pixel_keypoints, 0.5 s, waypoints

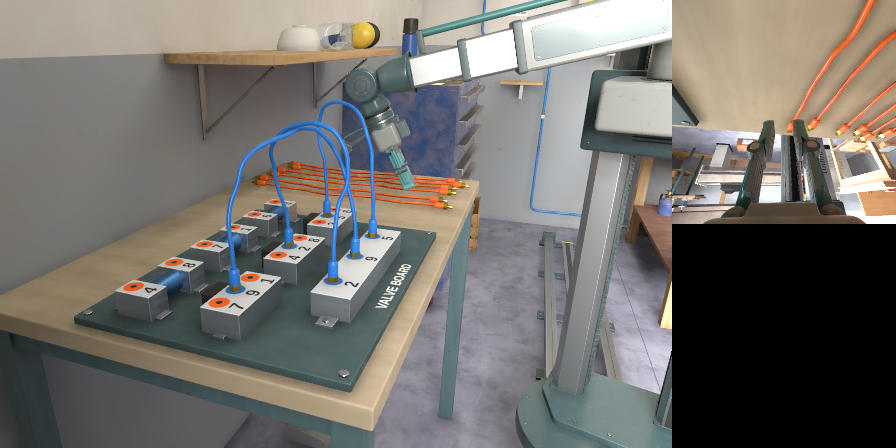R 157 -95 1116, 43 87 25, 14 -33 93, 24. Base. Camera 355, 0 -94 -34

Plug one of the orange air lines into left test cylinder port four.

R551369545578438523584430520 B500500500
